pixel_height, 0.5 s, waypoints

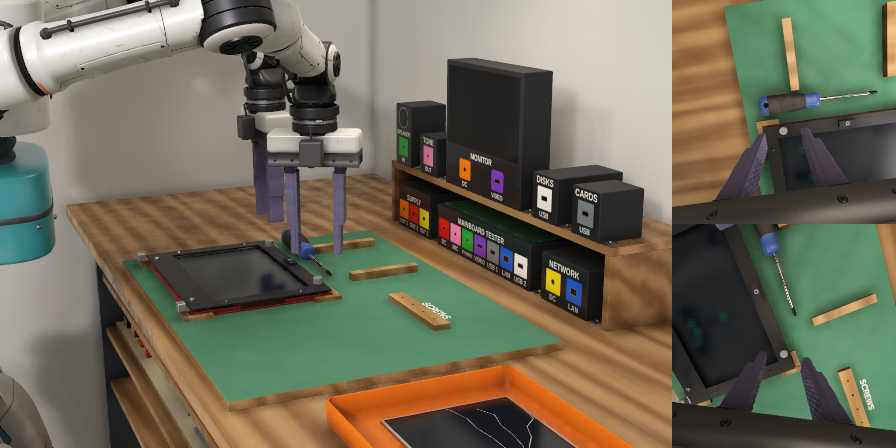R -34 405 1429, 0 100 0, 99 0 -13, 50. L -115 404 1633, 0 100 0, 38 0 -92, 50. Base. Camera 489, 0 25 97, 100 2 0

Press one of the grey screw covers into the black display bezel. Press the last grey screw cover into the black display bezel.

R308232114500500500510 L244189115501501500510 B500500500
